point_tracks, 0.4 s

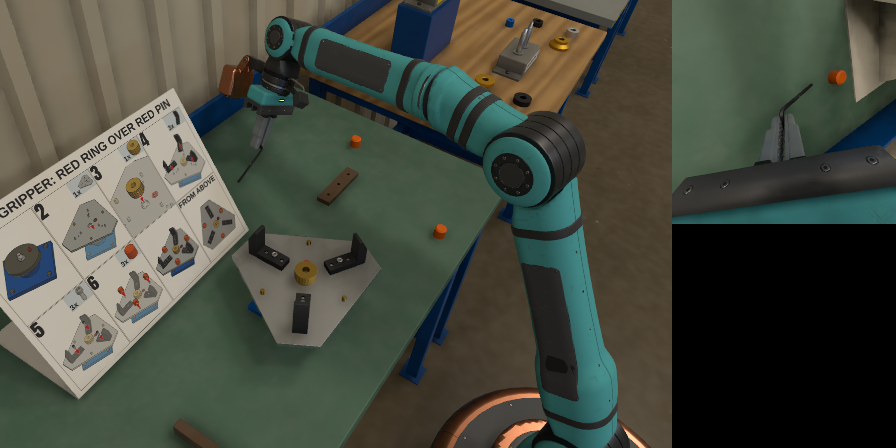R -168 -175 1240, -35 85 39, -53 16 -83, 4. Base. Camera 832, 8 -69 -72
0: (274.0, 88.6, 1.193)
1: (260.5, 141.1, 1.250)
2: (253.1, 141.6, 1.230)
base: (0.000, 0.000, 0.000)

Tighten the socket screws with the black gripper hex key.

0: (261.7, 103.8, 1.185)
1: (263.1, 149.2, 1.273)
2: (256.7, 152.8, 1.261)
